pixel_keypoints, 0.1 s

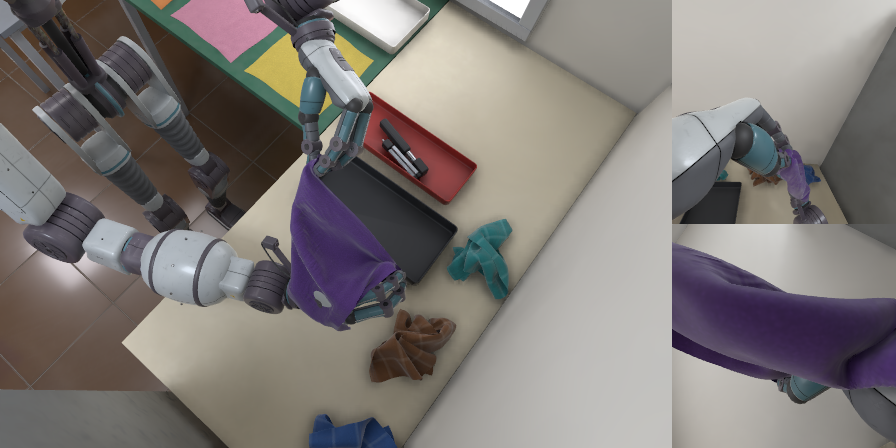R 100 91 802, 94 -34 5, 23 53 -82, 0, tips 21 52 150, 30 70 153, 6 68 152. L -24 -93 688, -27 91 33, -85 -38 36, 0, tips 21 -51 152, 30 -67 154, 6 -62 154. Base. Camera 1047, 0 -34 -94

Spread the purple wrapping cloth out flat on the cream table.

R492614488555576496559585495t502507497i500492497m500499499 L506274515479390518490396517t502486495i499511496m500504498 B500500500
